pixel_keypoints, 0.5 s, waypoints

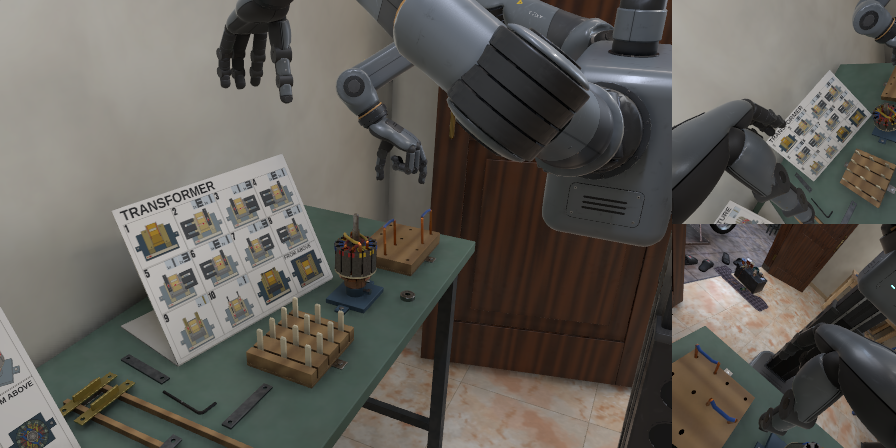R 141 -104 1349, 1 89 45, 94 15 -31, 50, tips 17 1 124, 28 91 126, 6 44 75, -13 40 67. L -99 -194 866, 0 91 42, 54 35 -76, 96, tips 17 13 122, 29 -106 123, 6 -107 125, -18 -107 121. Base. Camera 704, 0 -91 -42

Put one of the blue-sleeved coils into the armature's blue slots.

R578342532568411545584427515t500500500i500500500m500500500r500500500 L425156500 B500500500
